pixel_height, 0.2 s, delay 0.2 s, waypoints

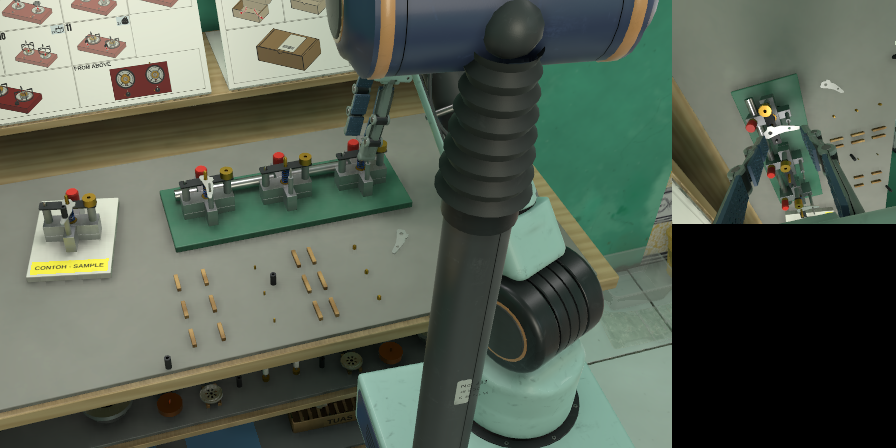R 60 851 1163, -20 98 -6, 31 0 -95, 54. Camera 979, 2 66 75, 100 -2 0

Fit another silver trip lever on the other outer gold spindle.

R361136125500501500495
